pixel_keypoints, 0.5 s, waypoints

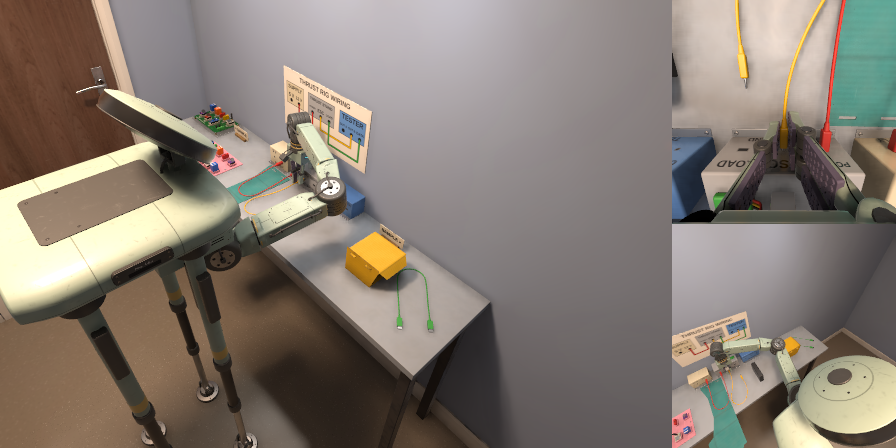R -145 -177 1666, -6 75 66, -68 -52 52, 9. Base. Camera 1044, 5 -74 -67

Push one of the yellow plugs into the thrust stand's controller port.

R465391503467431506464428502
